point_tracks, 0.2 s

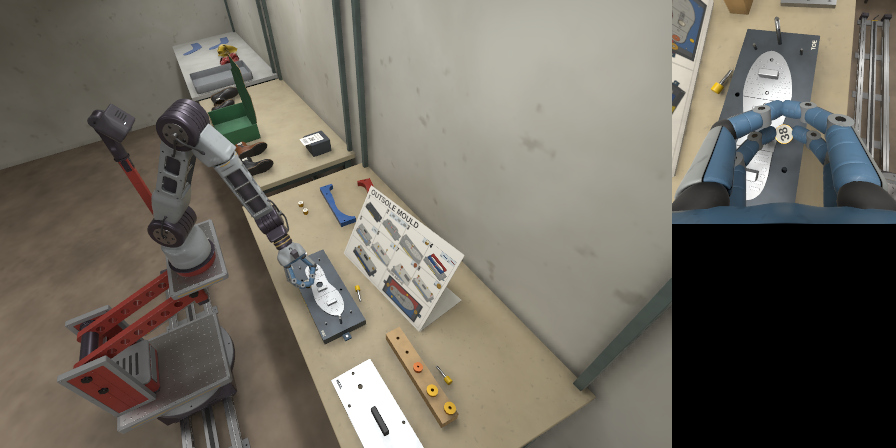R -95 200 1176, 50 85 16, -79 52 -33, 0, tips 18 -6 141, 18 4 140, -18 16 146, -18 -16 146. Base. Camera 1035, -11 -71 -69
0: (288.8, 252.2, 1.157)
1: (309.5, 280.1, 1.179)
2: (304.8, 283.5, 1.173)
3: (0.018, -0.006, 0.141)
4: (0.018, 0.004, 0.140)
5: (-0.018, 0.016, 0.146)
6: (-0.018, -0.016, 0.146)
base: (0.000, 0.000, 0.000)

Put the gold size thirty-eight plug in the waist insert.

0: (285.7, 254.1, 1.157)
1: (306.4, 282.0, 1.180)
2: (301.6, 285.4, 1.173)
3: (0.018, 0.004, 0.135)
4: (0.018, -0.011, 0.131)
5: (-0.018, -0.017, 0.128)
6: (-0.018, 0.017, 0.128)
